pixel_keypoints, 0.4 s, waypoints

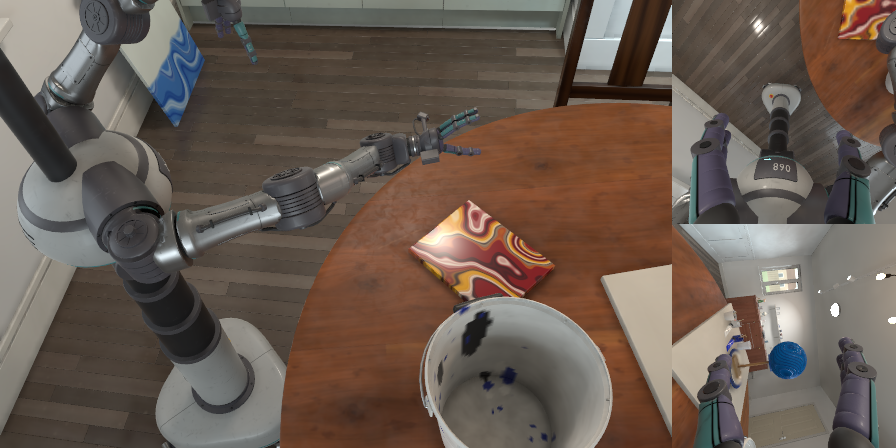R 244 -159 1064, 97 -18 -16, -24 -54 -81, 83, tips 0 -50 96, 8 49 97, -8 49 97. L -164 -301 1011, 9 57 82, 59 63 -51, 83, tips 0 50 96, 8 -49 97, -8 -49 97. Camera 1180, -9 -57 -82

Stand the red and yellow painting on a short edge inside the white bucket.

R576397494626427538651409526 L384140500
